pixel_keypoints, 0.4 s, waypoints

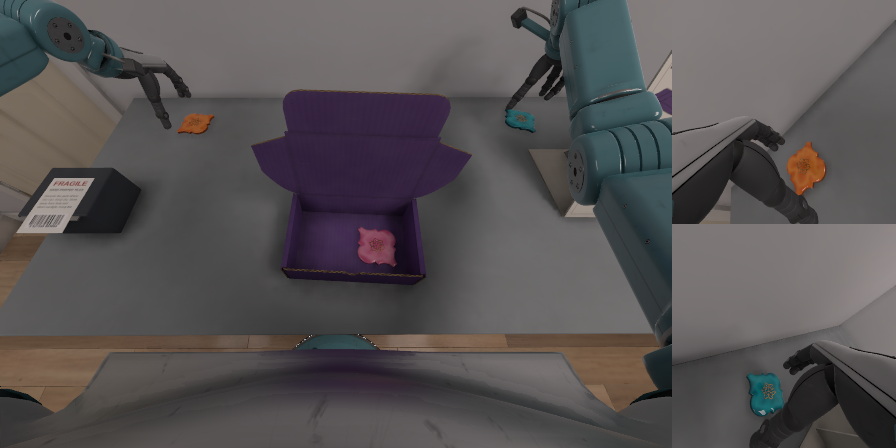R 467 -304 541, 0 45 89, 91 -37 19, 96, tips 15 -9 124, 21 102 125, 4 103 126. L -376 -275 525, 0 45 89, -6 89 -45, 96, tips 15 9 124, 21 -102 125, 4 -102 125. Base. Head 0 63. Camera 1174, 0 -45 -89

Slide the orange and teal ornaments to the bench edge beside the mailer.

R731259595671341581704327572t500496499i500504499m500504500 L323264619348361604363319589t500498500i500501500m500501500 B500500500
